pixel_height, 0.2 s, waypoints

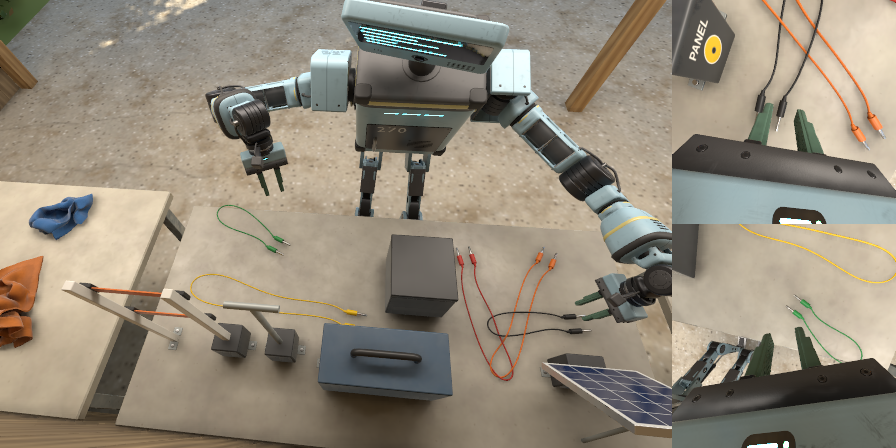R -193 766 565, 12 94 -33, -94 0 -34, 31. L 649 922 260, -35 94 -4, -10 1 100, 31. Base. Camera 997, -2 86 50, 100 2 0

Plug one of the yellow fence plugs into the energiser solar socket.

R273188230499500501500 L577313040 B500500500
